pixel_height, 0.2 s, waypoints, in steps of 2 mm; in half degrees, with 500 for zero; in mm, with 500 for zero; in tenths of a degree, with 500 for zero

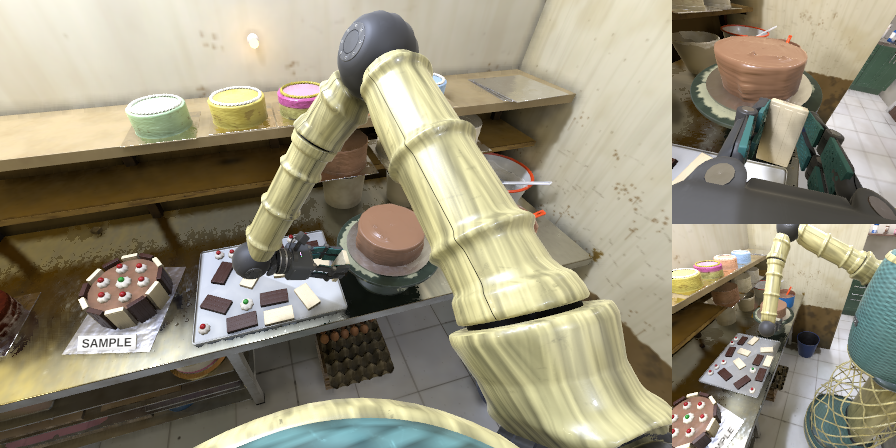R 2 620 505, 85 42 31, 28 12 -95, 46. Base. Camera 1641, 0 69 73, 100 0 0

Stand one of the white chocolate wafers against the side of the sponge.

R339258510501490485493 B500500500
